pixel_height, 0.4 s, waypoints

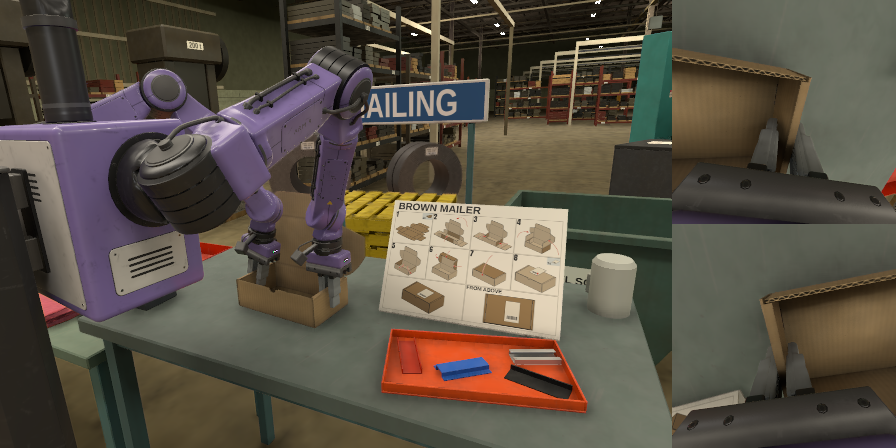R -32 437 915, 0 100 0, -84 0 55, 12. L -228 432 1042, -21 97 14, -81 -25 53, 19. Base. Camera 476, -1 27 96, 100 4 0

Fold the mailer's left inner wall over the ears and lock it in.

R329299038499500501524 L256279043502500505517
